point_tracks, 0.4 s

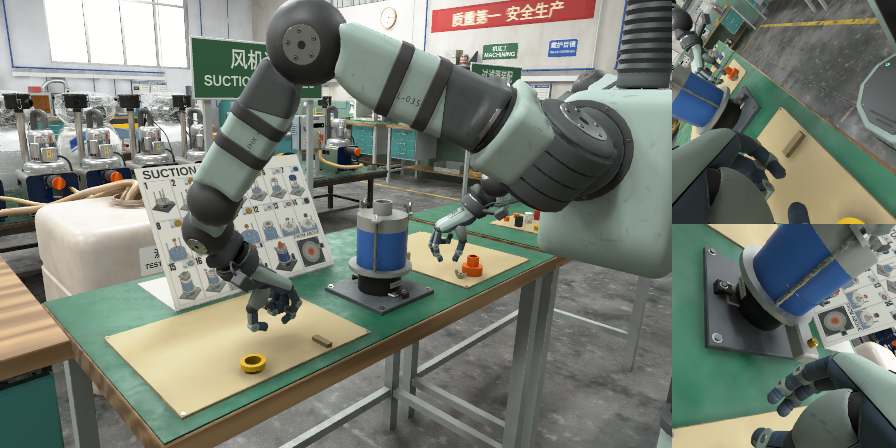R 258 75 1137, -2 97 26, -99 -4 9, 21, tips 13 22 105, 20 56 105, 5 56 105, -8 34 55. L -97 163 776, -2 96 26, -75 16 -64, 15, tips 14 -20 90, 14 -59 92, 6 -37 63, -8 -34 55. Base. Camera 416, 1 -97 -26
0: (450.6, 204.7, 1.106)
1: (455.6, 255.8, 1.136)
2: (437.6, 255.0, 1.139)
3: (0.013, 0.022, 0.105)
4: (0.020, 0.056, 0.105)
5: (0.005, 0.056, 0.105)
6: (-0.008, 0.034, 0.055)
10: (271.9, 254.3, 0.745)
11: (263.8, 329.9, 0.765)
12: (282.5, 323.3, 0.788)
13: (0.014, -0.020, 0.090)
14: (0.014, -0.059, 0.092)
15: (0.006, -0.037, 0.063)
16: (-0.008, -0.034, 0.055)
base: (0.000, 0.000, 0.000)

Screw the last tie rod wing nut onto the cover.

0: (458.8, 210.8, 1.113)
1: (463.6, 261.5, 1.142)
2: (445.7, 260.6, 1.146)
3: (0.013, 0.023, 0.105)
5: (0.005, 0.057, 0.105)
10: (272.0, 254.2, 0.745)
11: (263.8, 329.9, 0.765)
12: (282.7, 323.2, 0.788)
13: (0.014, -0.020, 0.091)
15: (0.006, -0.037, 0.062)
